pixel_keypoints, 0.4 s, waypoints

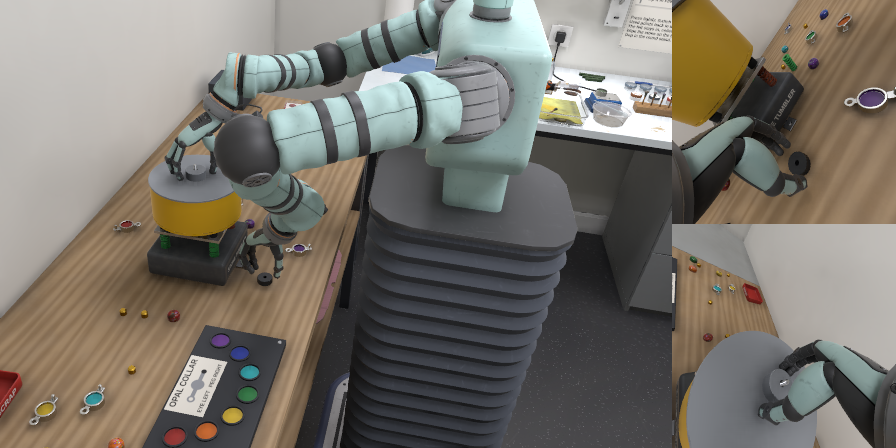R -266 -100 1194, -7 82 57, -90 19 -39, 50, tips 13 8 105, 18 71 106, 3 71 105. L -140 90 1241, 3 85 52, 88 22 -41, 40, tips 12 -13 105, 18 -66 106, 3 -65 105. Base. Camera 822, 7 -82 -57

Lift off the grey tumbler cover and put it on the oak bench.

R357336501378417501342426501t500499500i500500500m500500500 L423477492442562492414550494t500501500i500499500m500500500 B500500500
